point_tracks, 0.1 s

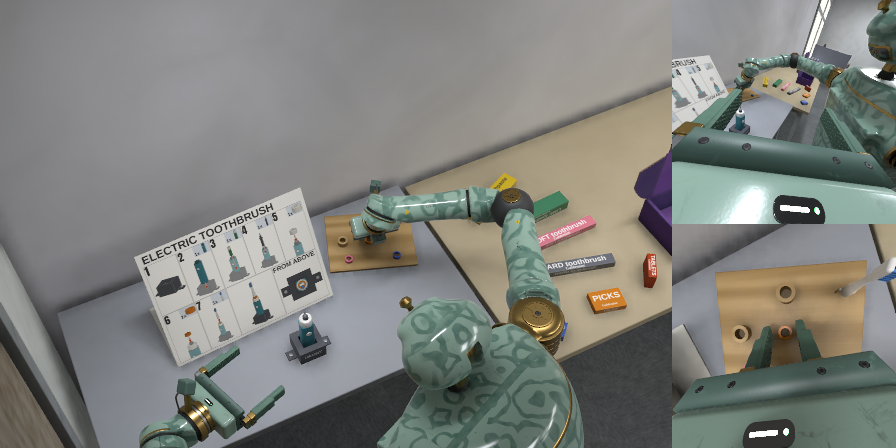R 82 25 2164, -9 25 96, 96 -22 15, 32. L -146 269 1575, 70 -52 49, 72 52 -47, 110. Base. Camera 1729, -2 -63 -77
0: (374.9, 220.9, 2.048)
1: (358.1, 235.3, 2.160)
2: (378.4, 230.7, 2.168)
10: (203.0, 413.5, 1.516)
11: (279.1, 393.7, 1.545)
12: (230.6, 350.7, 1.606)
base: (0.000, 0.000, 0.000)

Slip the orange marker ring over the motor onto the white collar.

0: (375.1, 223.8, 2.056)
1: (358.4, 238.0, 2.168)
2: (378.5, 233.3, 2.176)
10: (203.1, 413.4, 1.516)
11: (279.1, 393.6, 1.545)
12: (230.6, 350.7, 1.606)
